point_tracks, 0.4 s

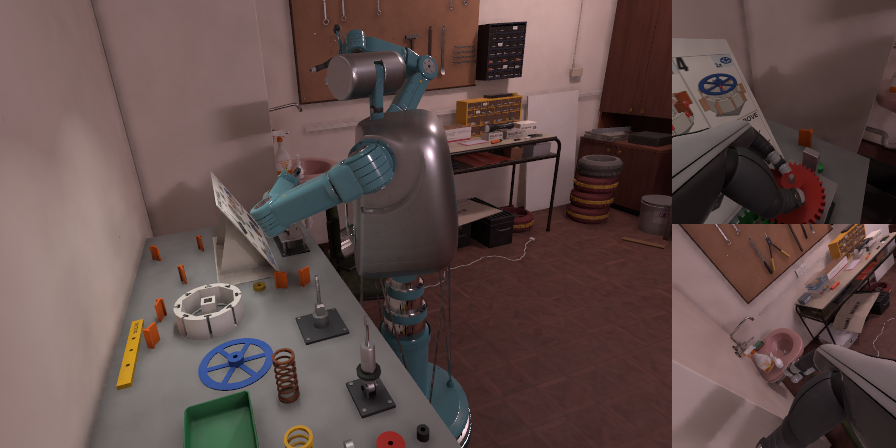R -59 -563 1537, -86 28 42, 44 0 90, 96, tips 15 -12 123, 21 106 124, 4 106 125. L -211 -60 1548, 25 47 85, 95 3 -30, 11, tips 15 -28 125, 15 -63 125, 6 -45 62. Base. Camera 624, -7 -92 -38
0: (347.3, 60.3, 1.487)
1: (312.1, 69.3, 1.485)
2: (326.6, 79.5, 1.589)
3: (0.015, -0.012, 0.123)
4: (0.021, 0.106, 0.124)
5: (0.004, 0.106, 0.125)
10: (267.4, 190.3, 1.446)
11: (283.4, 207.3, 1.543)
12: (276.1, 207.1, 1.552)
13: (0.015, -0.028, 0.125)
14: (0.015, -0.063, 0.125)
15: (0.006, -0.045, 0.062)
base: (0.000, 0.000, 0.000)

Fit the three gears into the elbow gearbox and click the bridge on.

10: (267.2, 190.1, 1.447)
11: (283.1, 207.1, 1.544)
12: (276.1, 207.0, 1.553)
13: (0.015, -0.027, 0.125)
14: (0.015, -0.064, 0.125)
